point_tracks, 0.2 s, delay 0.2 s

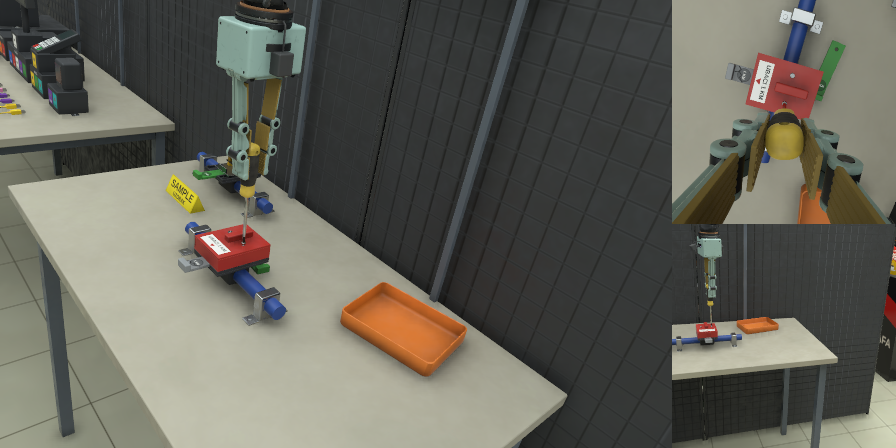R -151 -111 967, -16 87 47, 66 -26 70, 32. Base. Camera 651, 16 -87 -47
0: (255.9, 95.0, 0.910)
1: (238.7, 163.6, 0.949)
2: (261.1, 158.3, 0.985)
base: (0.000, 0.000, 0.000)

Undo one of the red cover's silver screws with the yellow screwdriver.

0: (256.7, 96.0, 0.913)
1: (249.5, 163.8, 0.960)
2: (252.1, 159.8, 0.978)
